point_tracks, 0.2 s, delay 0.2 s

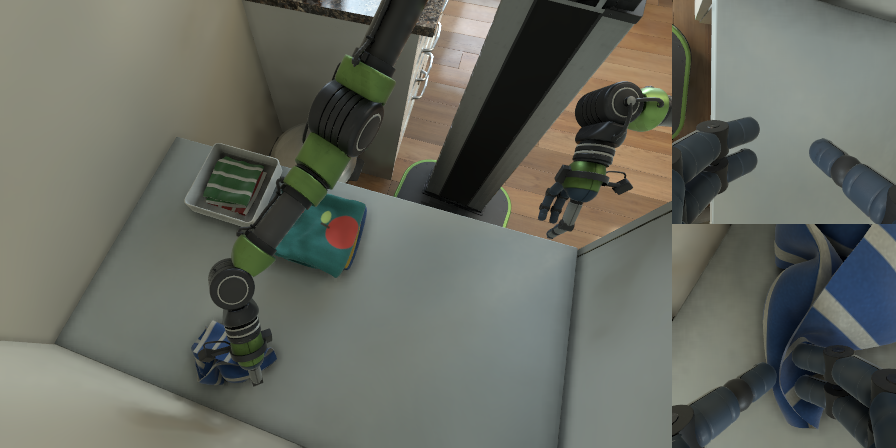R -177 294 745, -11 63 77, -40 -74 54, 10, tips 0 -14 144, 12 14 145, -12 14 145. L 447 -1 736, -8 72 69, -28 65 -70, 33, tips 0 25 146, 12 -24 147, -12 -25 147. Base. Camera 831, -5 -37 -93
0: (246.1, 341.8, 0.653)
1: (253.0, 369.6, 0.737)
2: (249.0, 355.9, 0.754)
3: (0.000, -0.014, 0.144)
4: (0.012, 0.014, 0.145)
5: (-0.012, 0.014, 0.145)
10: (582.6, 175.8, 0.652)
11: (552.2, 231.0, 0.717)
12: (548.4, 214.5, 0.754)
13: (0.000, 0.025, 0.146)
14: (0.012, -0.024, 0.147)
15: (-0.012, -0.025, 0.147)
base: (0.000, 0.000, 0.000)

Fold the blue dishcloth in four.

0: (245.7, 341.1, 0.654)
1: (252.1, 366.9, 0.741)
2: (249.3, 357.2, 0.753)
3: (0.000, -0.010, 0.145)
4: (0.012, 0.008, 0.147)
5: (-0.012, 0.008, 0.147)
10: (582.6, 175.8, 0.653)
11: (552.2, 231.0, 0.717)
12: (548.4, 214.5, 0.754)
15: (-0.012, -0.024, 0.147)
